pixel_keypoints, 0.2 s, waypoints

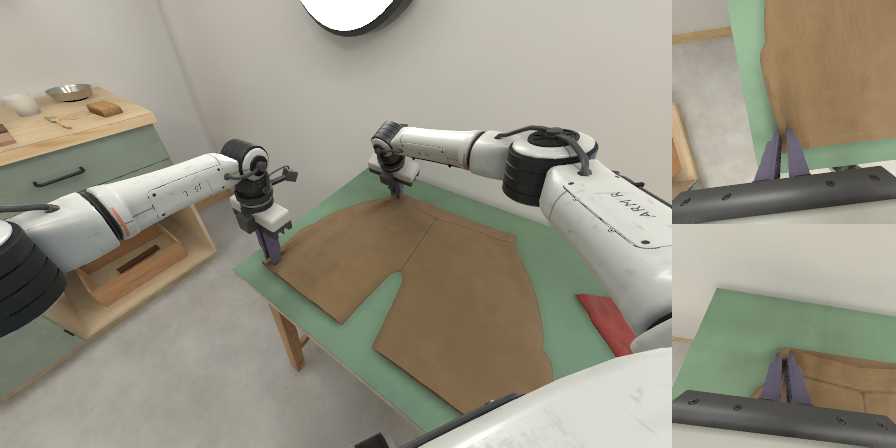R 196 -100 778, 30 36 88, 80 41 -44, 8. L -153 80 589, 1 73 68, 80 41 -44, 11. Base. Head -20 43. Camera 475, 0 -73 -68

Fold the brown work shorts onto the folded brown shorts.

R557420492559449490563452495 L427487478441547483434540478 B500500500
